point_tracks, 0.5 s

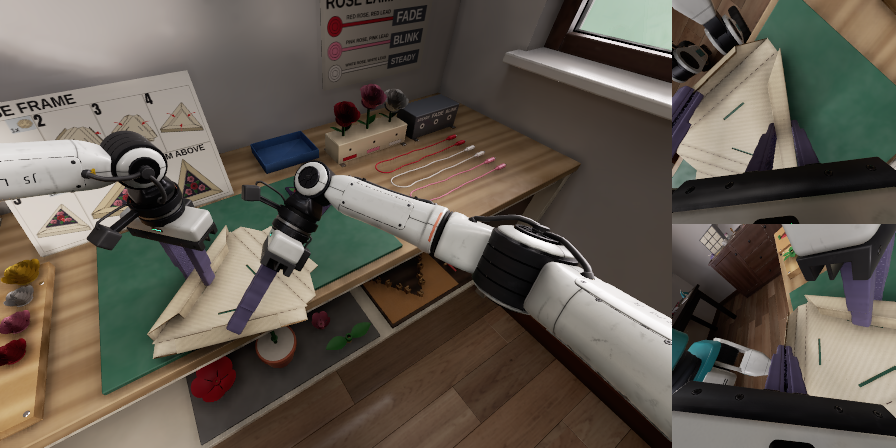R -159 159 482, -50 86 1, -21 -13 97, 2. L -262 98 572, 0 70 72, -97 -18 18, 28. Base. Head -6 46. Camera 1273, 0 -70 -72
0: (273.7, 257.5, 0.482)
1: (235.7, 324.9, 0.472)
2: (237.2, 318.8, 0.493)
10: (174.1, 231.5, 0.486)
11: (187.3, 271.4, 0.577)
12: (209.3, 276.7, 0.568)
base: (0.000, 0.000, 0.000)
head: (-0.101, 0.800)

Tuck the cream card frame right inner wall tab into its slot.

0: (273.8, 262.2, 0.455)
1: (235.6, 327.9, 0.465)
2: (236.4, 318.6, 0.485)
10: (174.3, 231.7, 0.488)
11: (188.3, 271.8, 0.577)
12: (208.7, 276.7, 0.569)
